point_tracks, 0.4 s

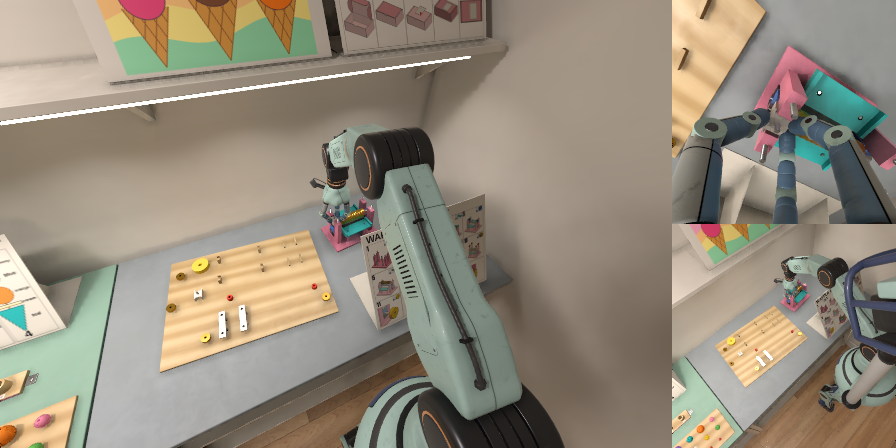R 1 -25 905, 0 69 73, 87 -36 34, 17, tips 0 -25 147, 8 9 147, -8 9 147. Base. Camera 754, 0 -69 -72
0: (335.5, 189.9, 0.818)
1: (330.9, 217.9, 0.899)
2: (339.8, 214.4, 0.911)
3: (0.000, -0.025, 0.147)
4: (0.008, 0.009, 0.147)
5: (-0.008, 0.009, 0.147)
base: (0.000, 0.000, 0.000)

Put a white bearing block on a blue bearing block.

0: (335.2, 190.1, 0.819)
1: (329.4, 218.6, 0.898)
2: (340.7, 214.1, 0.914)
3: (0.000, -0.031, 0.145)
4: (0.012, 0.011, 0.147)
5: (-0.012, 0.011, 0.147)
